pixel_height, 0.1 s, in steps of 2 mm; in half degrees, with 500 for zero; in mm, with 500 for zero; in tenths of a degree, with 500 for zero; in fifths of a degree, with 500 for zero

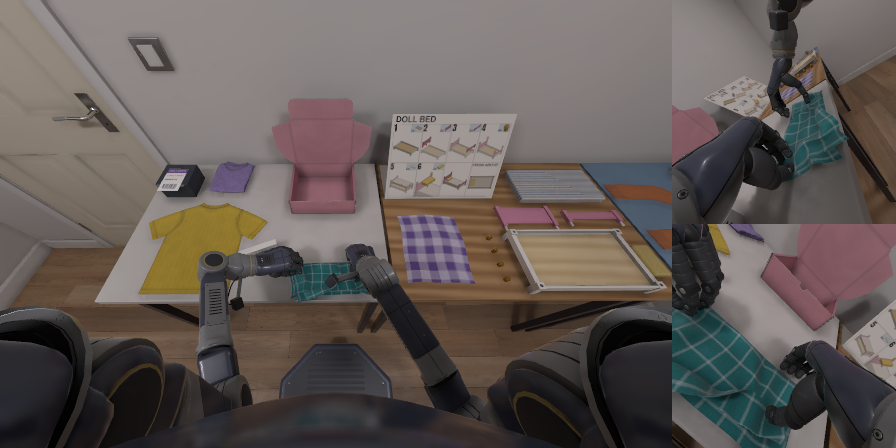R 55 690 298, -1 100 3, -20 -3 98, 57, tips 16 8 124, 21 80 125, 4 81 125, -13 81 122, -28 84 109. L -127 688 282, 39 91 14, -86 42 -30, 5, tips 15 -37 124, 21 -57 125, 4 -57 125, -12 -58 122, -28 -59 110. Base. Head 0 56. Camera 1486, 0 83 56, 100 0 0

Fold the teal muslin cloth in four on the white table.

R352267397500500500511t500492500i500505500m500505500r500505500l500504500 L295271398500500500508t499509502i500500500m500500500r500500500l500499500 B500500500
